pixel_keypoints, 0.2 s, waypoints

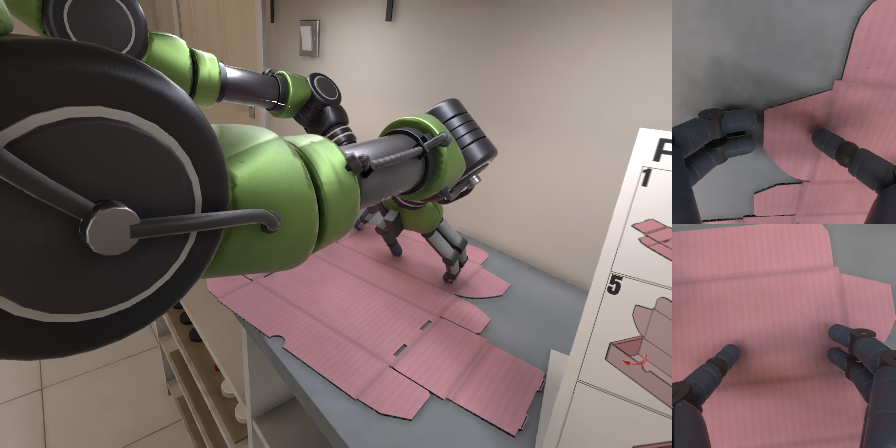R 133 53 593, 31 67 67, 74 26 -62, 79, tips 0 -49 145, 12 47 147, -12 47 147. L 19 4 733, 1 93 37, 76 23 -61, 44, tips 0 31 130, 12 -30 130, -12 -30 130. Base. Camera 313, 5 -91 -42

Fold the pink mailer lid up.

R568476510554543510615576503t500493500i500501500m500501500 L508412503523511500495498504t500501499i500499501m500500500 B500500500
